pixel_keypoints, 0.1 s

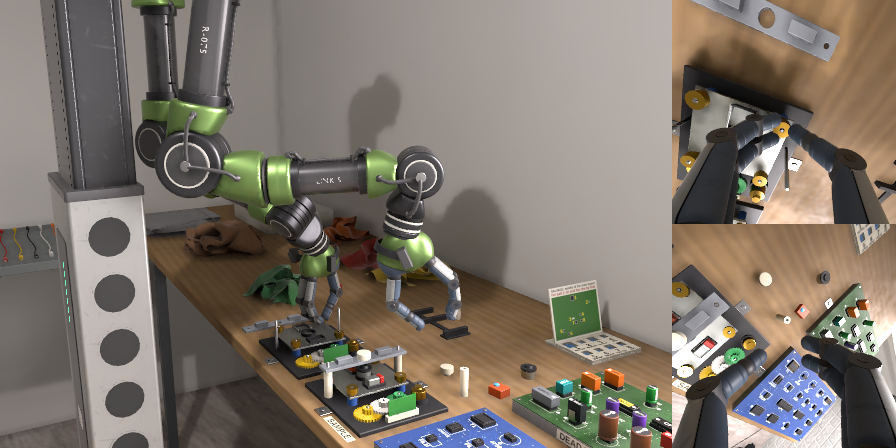R 157 146 1070, 42 89 19, 90 -39 -18, 37, tips 0 -28 145, 12 27 146, -12 26 146. L -32 188 1373, 1 98 22, 73 -16 67, 8, tips 0 13 145, 12 -12 146, -12 -12 146. Base. Camera 1330, -2 -97 -22

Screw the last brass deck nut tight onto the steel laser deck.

R566536500580642500610625501t500500500i500500500m500501500 L483550500488633495479634504t500477488i500518492m500515493
